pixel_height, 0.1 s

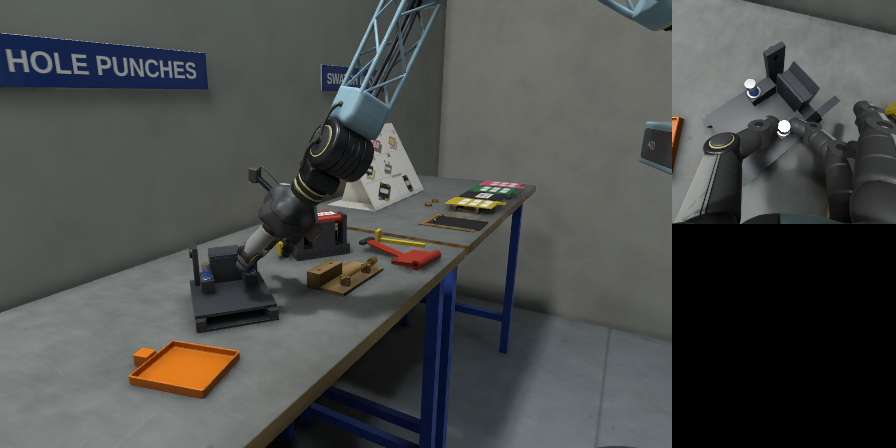R -163 292 823, -61 75 26, 36 -2 93, 10, tips 0 -18 175, 30 99 175, 0 16 178, -30 105 172. Base. Camera 378, 0 26 96, 100 1 0

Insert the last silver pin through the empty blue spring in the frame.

R250257086500498500490t500506498i500500500m500491497r500502499
